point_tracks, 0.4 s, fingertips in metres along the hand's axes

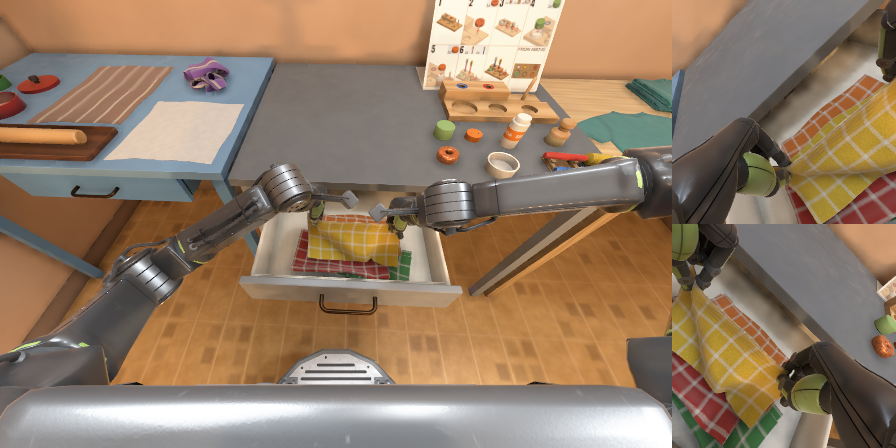R 143 24 587, -1 67 75, -11 -74 66, 0, tips 22 62 116, 22 74 128, 5 40 120, -10 43 56, -22 42 51. L -45 -8 614, 0 65 76, -19 75 -63, 0, tips 9 -41 124, 18 -48 125, 6 -45 63, -10 -43 56, -22 -42 51. Base. Head 0 54. Camera 1308, 0 -58 -81
0: (406.1, 195.5, 0.498)
1: (396.1, 236.4, 0.581)
2: (393.8, 230.0, 0.594)
3 thumb: (0.022, 0.062, 0.116)
4 index: (0.022, 0.074, 0.128)
5 middle: (0.005, 0.040, 0.120)
6 ring: (-0.010, 0.043, 0.056)
7 little: (-0.022, 0.042, 0.051)
10: (313.6, 182.5, 0.522)
11: (315.9, 222.7, 0.607)
12: (317.8, 216.7, 0.620)
13 thumb: (0.009, -0.041, 0.124)
14 index: (0.018, -0.048, 0.125)
15 middle: (0.006, -0.045, 0.063)
16 ring: (-0.010, -0.043, 0.056)
17 little: (-0.022, -0.042, 0.051)
base: (0.000, 0.000, 0.000)
head: (-0.001, 0.951)

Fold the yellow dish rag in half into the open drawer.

0: (404.9, 196.7, 0.508)
1: (395.3, 236.8, 0.591)
2: (393.1, 230.4, 0.604)
3 thumb: (0.018, 0.069, 0.112)
4 index: (0.021, 0.064, 0.126)
5 middle: (0.005, 0.038, 0.119)
6 ring: (-0.011, 0.043, 0.056)
7 little: (-0.021, 0.042, 0.051)
10: (313.8, 183.9, 0.532)
11: (315.9, 222.9, 0.618)
12: (317.8, 217.0, 0.631)
13 thumb: (0.017, -0.063, 0.115)
14 index: (0.021, -0.027, 0.114)
17 little: (-0.021, -0.041, 0.052)
head: (0.001, 0.950)
